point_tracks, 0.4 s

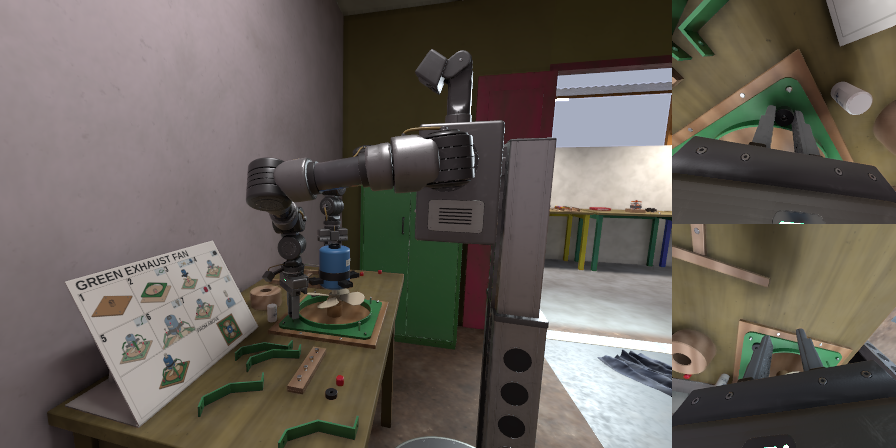R -13 138 1270, 2 100 6, 97 -3 26, 34. L -131 271 986, 0 99 14, -49 -13 86, 24. Base. Camera 459, 0 -99 -14
0: (331.2, 227.7, 1.263)
1: (325.2, 258.5, 1.263)
2: (338.4, 257.6, 1.277)
10: (291.8, 273.6, 0.969)
11: (289.7, 308.9, 1.006)
12: (295.2, 314.2, 0.967)
base: (0.000, 0.000, 0.000)

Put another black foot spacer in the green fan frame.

0: (331.3, 227.7, 1.263)
1: (325.2, 258.5, 1.264)
2: (338.4, 257.6, 1.277)
10: (291.8, 277.2, 0.970)
11: (291.1, 313.7, 0.996)
12: (293.6, 316.2, 0.979)
